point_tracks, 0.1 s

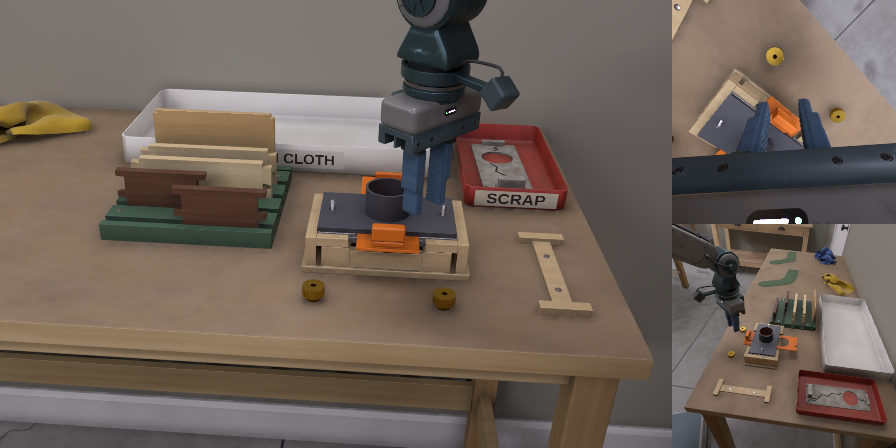R 98 -30 828, -2 88 48, -73 31 -61, 29. Camera 496, 2 -88 -47
0: (432.4, 91.8, 0.771)
1: (437.5, 189.8, 0.843)
2: (408.6, 202.7, 0.813)

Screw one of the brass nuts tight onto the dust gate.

0: (452.1, 108.1, 0.768)
1: (446.2, 201.5, 0.847)
2: (436.1, 221.9, 0.804)
